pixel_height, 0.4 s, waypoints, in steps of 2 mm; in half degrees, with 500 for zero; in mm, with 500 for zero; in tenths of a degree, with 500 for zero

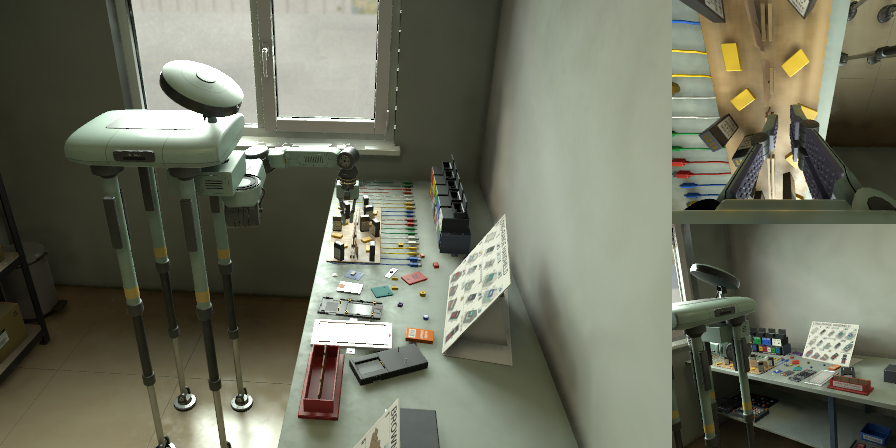R 46 937 1883, 0 100 0, -100 0 7, 15. Base. Camera 1809, 0 46 89, 100 0 0

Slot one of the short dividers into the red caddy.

R353223428500515500500 B500500500
